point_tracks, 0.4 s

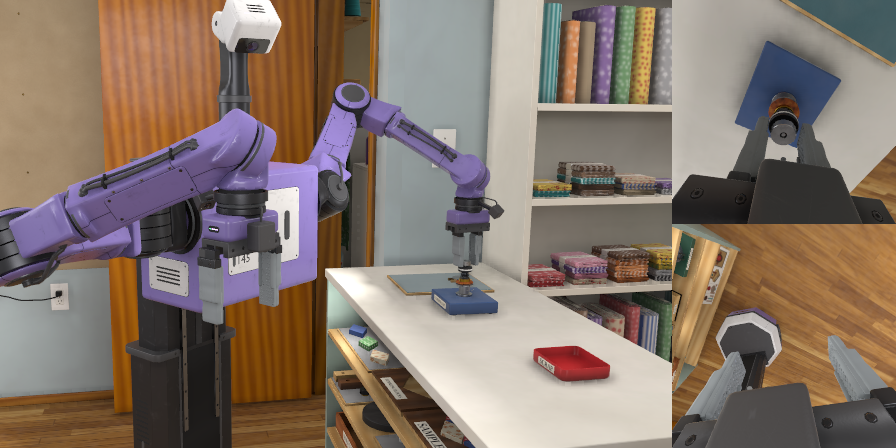R -124 106 985, -1 98 17, -61 13 -79, 94. L 313 88 1796, -2 98 17, 90 -6 43, 34. Base. Camera 506, 1 -99 -17
0: (240.2, 213.6, 0.964)
1: (270.2, 294.6, 1.029)
2: (209.1, 313.2, 0.940)
10: (467.4, 210.1, 1.775)
11: (474.3, 258.5, 1.808)
12: (455.6, 260.3, 1.784)
base: (0.000, 0.000, 0.000)

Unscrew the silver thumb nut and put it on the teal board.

10: (467.3, 210.0, 1.778)
11: (475.8, 260.7, 1.785)
12: (454.4, 257.8, 1.812)
